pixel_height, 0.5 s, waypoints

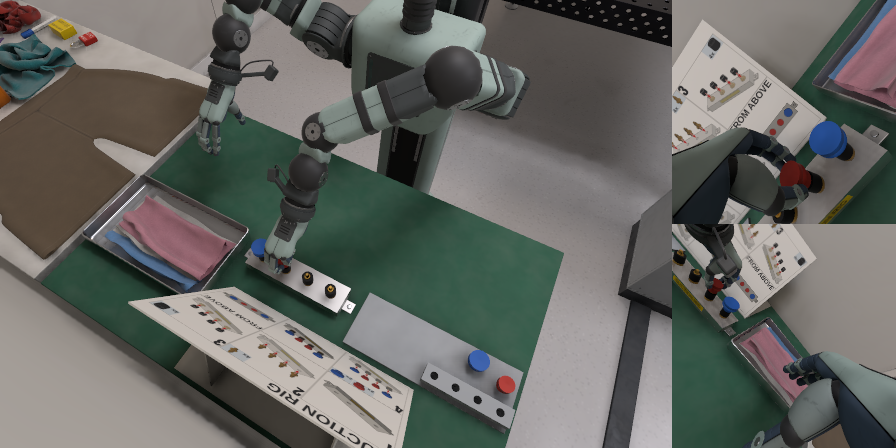R -237 626 608, 1 100 1, -50 1 -87, 81, tips 12 -11 103, 18 88 105, 4 90 105, -11 90 102. L -113 722 362, -1 100 -3, 49 3 87, 23, tips 13 -21 104, 20 -56 105, 5 -56 105, -9 -36 47. Base. Camera 802, -1 85 52, 100 1 0

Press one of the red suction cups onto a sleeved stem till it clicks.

R227135176t500500500i500501499m500500500r500500500 L282258075500500500484t501485496i499506498m500506498r500500500 B500500500
